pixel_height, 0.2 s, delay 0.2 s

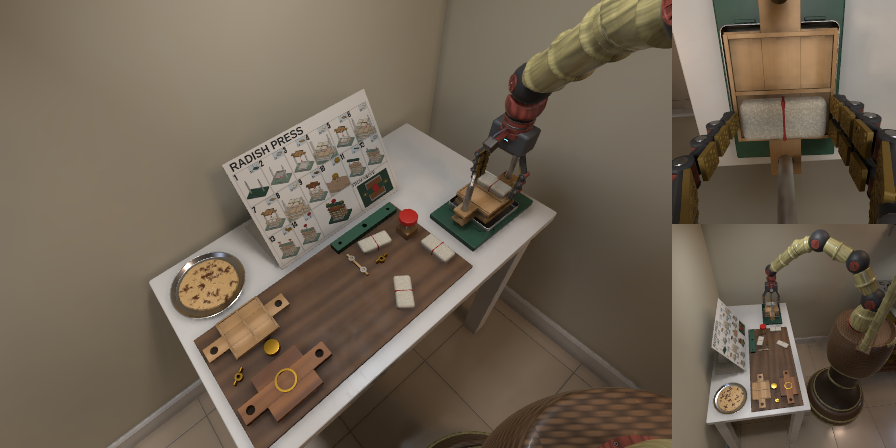R 351 701 671, -1 100 1, -61 -1 79, 92. Camera 801, -6 78 62, 100 8 0

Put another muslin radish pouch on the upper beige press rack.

R496178113500502500500
